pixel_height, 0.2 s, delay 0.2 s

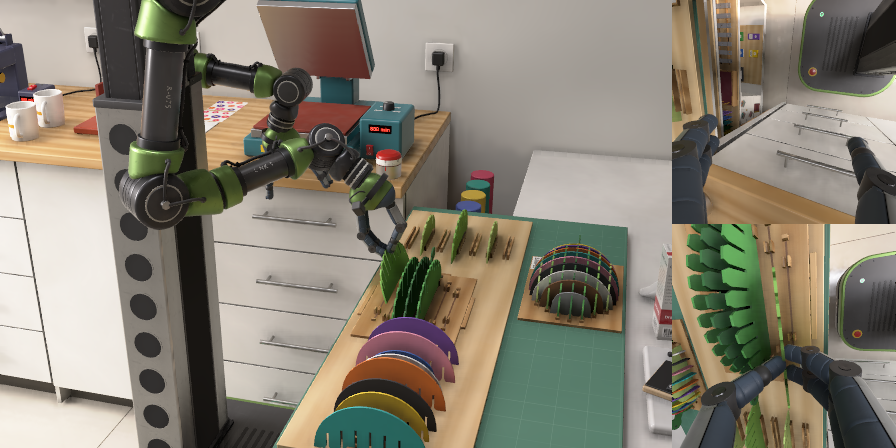R 87 754 1607, 26 96 -8, -92 27 28, 0, tips 0 -7 144, 12 7 146, -12 7 146. L -102 748 1926, 29 95 -9, -91 31 28, 126, tips 0 75 145, 12 -74 147, -12 -74 147. Base. Camera 859, -1 40 92, 100 2 0

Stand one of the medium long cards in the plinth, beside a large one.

R378258104498500493500t500516491i500486493m500487493 L296186111 B500500500
